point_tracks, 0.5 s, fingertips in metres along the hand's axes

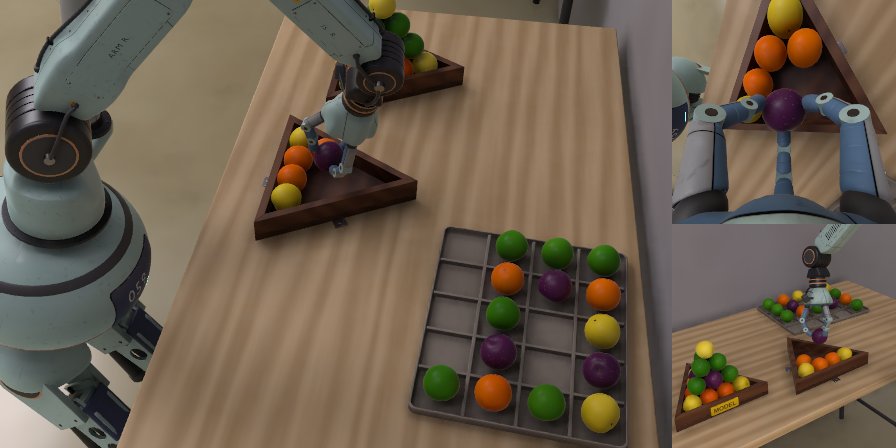R -8 -123 1553, -29 47 83, 91 40 10, 46, tips 0 -31 146, 27 16 146, -26 15 146. Base. Camera 1113, 0 -71 -70
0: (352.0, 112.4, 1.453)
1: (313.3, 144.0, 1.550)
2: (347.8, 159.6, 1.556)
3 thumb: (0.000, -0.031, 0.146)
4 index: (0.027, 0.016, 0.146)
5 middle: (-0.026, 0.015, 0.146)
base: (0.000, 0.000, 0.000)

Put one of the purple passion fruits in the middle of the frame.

0: (342.6, 112.5, 1.490)
1: (308.5, 144.1, 1.588)
2: (334.5, 156.0, 1.594)
3 thumb: (0.000, -0.024, 0.144)
4 index: (0.018, 0.010, 0.143)
5 middle: (-0.017, 0.009, 0.143)
